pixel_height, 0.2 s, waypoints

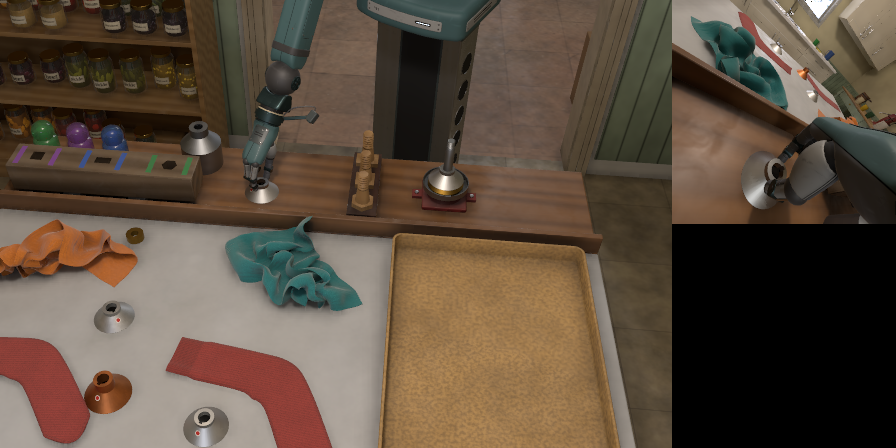R -165 1128 1292, -4 100 2, -53 0 -85, 17, tips 15 23 125, 16 66 126, 6 43 68. Base. Camera 1163, 0 70 72, 100 0 0

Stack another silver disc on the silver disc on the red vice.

R259180035489524487486t501506499i500495498m500500498
